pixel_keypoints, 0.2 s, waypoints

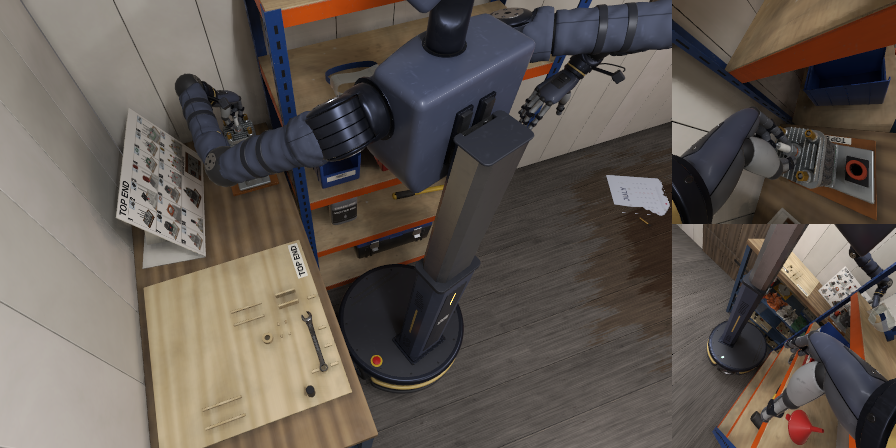R 612 -310 1250, 4 55 83, -88 41 -23, 96, tips 15 -12 123, 21 106 124, 4 106 125, -13 107 122, -28 104 102. L -317 -322 1346, 5 57 82, -53 71 -46, 11, tips 15 -28 125, 15 -65 126, 7 -43 74, -10 -41 66, -21 -39 60. Base. Camera 1135, -4 -55 -83

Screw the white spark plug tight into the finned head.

R722292501t500500500i500500500m500500500 L390300500398353497402340503t500500500i500501500m500500500r500500500l500500499 B500500500
